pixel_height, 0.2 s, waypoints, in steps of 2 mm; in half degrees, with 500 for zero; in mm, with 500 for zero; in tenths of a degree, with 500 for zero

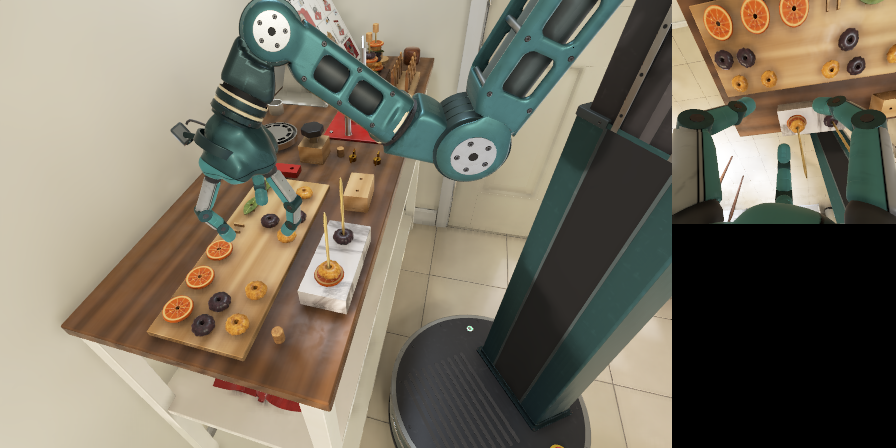R -135 355 396, 1 100 0, 83 -1 56, 76, tips 0 -46 152, 40 23 152, -40 23 152. Base. Camera 1356, -5 69 73, 100 7 0

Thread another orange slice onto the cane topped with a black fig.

R232234485500493501501t500500500i501500500m500500500 B500500500
